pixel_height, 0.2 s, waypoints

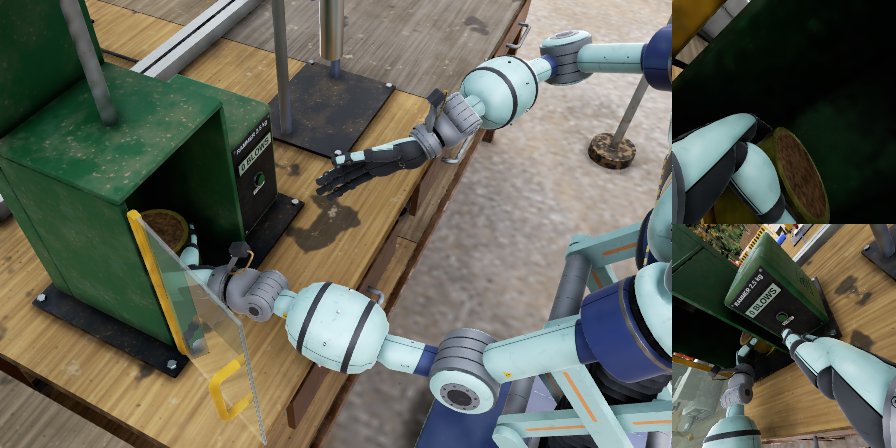R 54 703 678, -38 22 -90, -81 40 44, 30, tips 55 104 74, 27 143 97, 5 153 102, -18 145 98. L -293 761 621, -53 7 84, 83 -14 54, 96, tips 13 15 121, 21 -110 122, 5 -107 126, -12 -109 121. Camera 847, 1 75 66, 100 -1 0

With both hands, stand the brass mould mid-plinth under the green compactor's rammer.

R362198143500500500501t500500500i500500500m500500500r500500500 L153246084500500498498t501469504i500523506m499513500r499507502
